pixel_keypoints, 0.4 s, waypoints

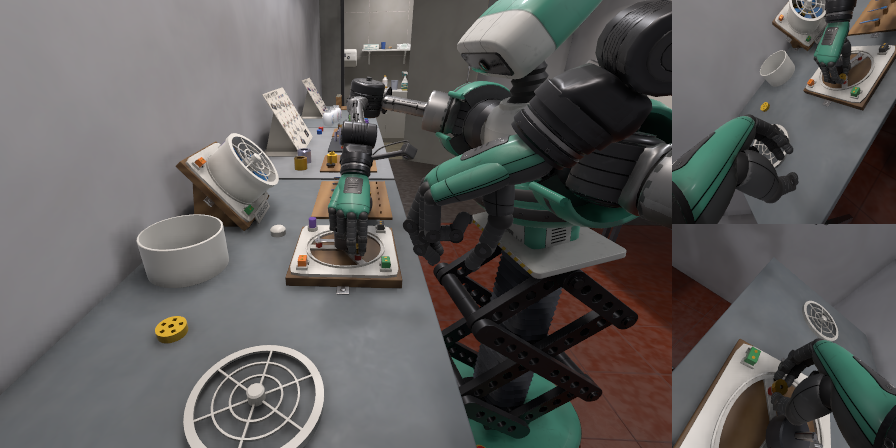R 44 42 670, 1 90 43, -17 43 -89, 14, tips 15 33 123, 24 63 125, 6 61 124, -10 40 64, -21 39 58. L 127 32 364, 2 90 44, 87 20 -44, 24, tips 15 -27 124, 24 -67 125, 6 -66 125, -10 -41 66, -21 -39 60. Camera 1237, -1 -90 -43

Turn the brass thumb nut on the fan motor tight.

R522444500522526489520533508t503524491i498485495m499489495r500500496l501502496 L634376500640551497594534503t500501500m500500500l500500500
